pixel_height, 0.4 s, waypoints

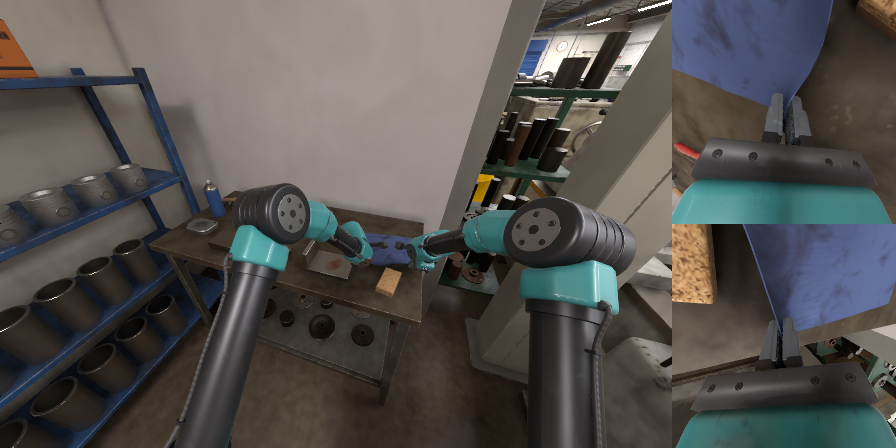R 307 630 636, -15 90 41, 14 -39 91, 4. L 103 634 669, 26 90 35, -13 39 -91, 8. Camera 659, 0 57 82, 100 0 0

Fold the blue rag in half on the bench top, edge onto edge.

R414264036500500500530 L360259033500500500525
